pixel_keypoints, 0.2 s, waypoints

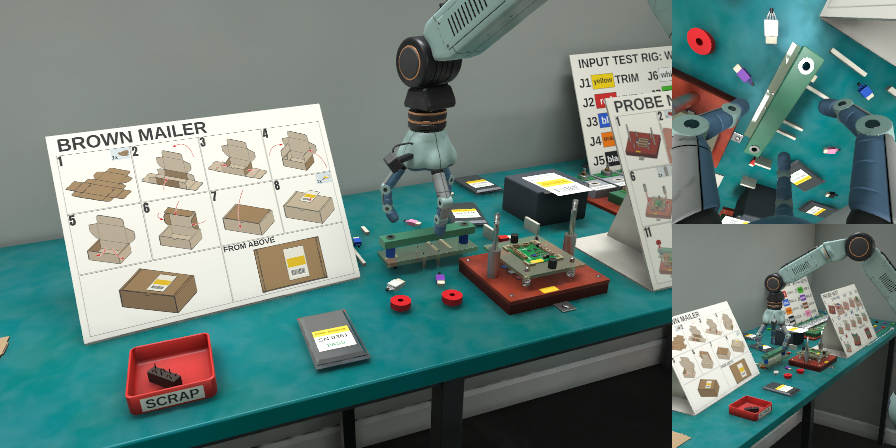R 150 -14 875, 5 92 39, -29 -36 88, 88, tips 0 -52 147, 45 26 146, -45 26 147. Base. Camera 424, -5 -92 -39

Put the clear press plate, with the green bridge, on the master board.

R589384500603506498573471503t500500500i500500500m500500500
